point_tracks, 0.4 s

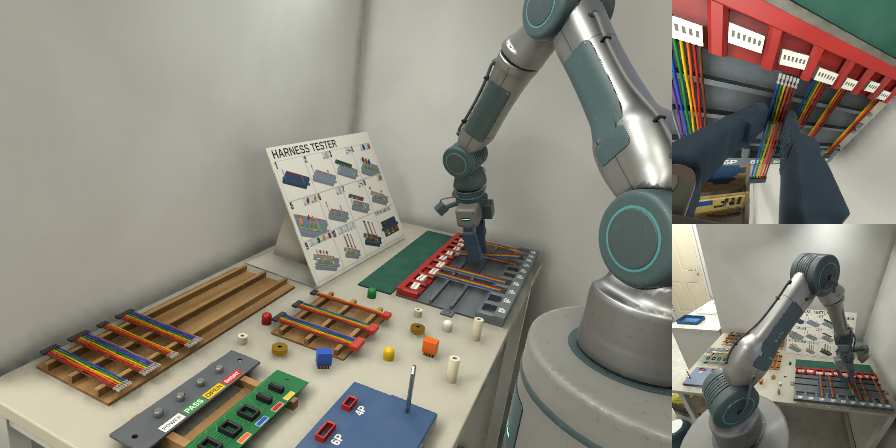R 342 67 1262, 24 86 44, 43 -50 75, 21. Base. Camera 466, 8 -95 -31
0: (471.8, 207.1, 1.209)
1: (476.4, 255.8, 1.247)
2: (480.3, 246.5, 1.278)
base: (0.000, 0.000, 0.000)

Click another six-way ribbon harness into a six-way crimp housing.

0: (469.2, 207.4, 1.215)
1: (474.6, 255.3, 1.254)
2: (477.4, 248.4, 1.278)
